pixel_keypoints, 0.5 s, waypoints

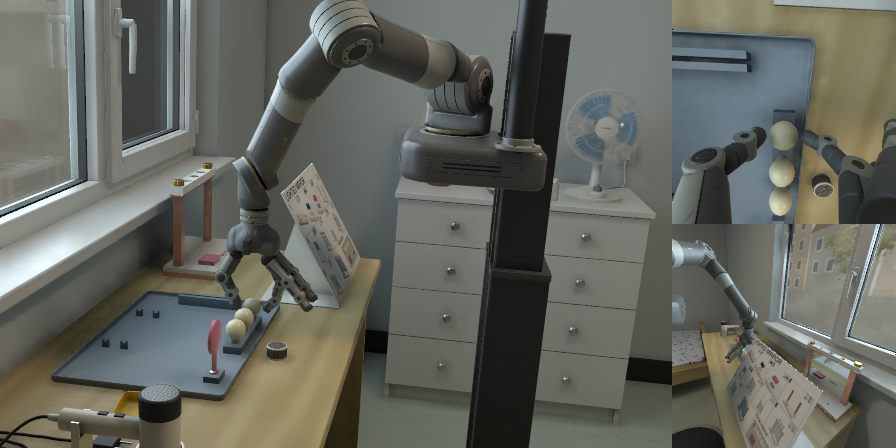R -180 165 1713, -5 97 24, 99 9 -13, 47, tips 0 -36 176, 30 125 157, 0 34 178, -30 125 157. Base. Camera 653, 5 -97 -25

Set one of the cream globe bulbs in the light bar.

R417533500404611499428615500t500507500i500499501m500492500r500499500 B500500500
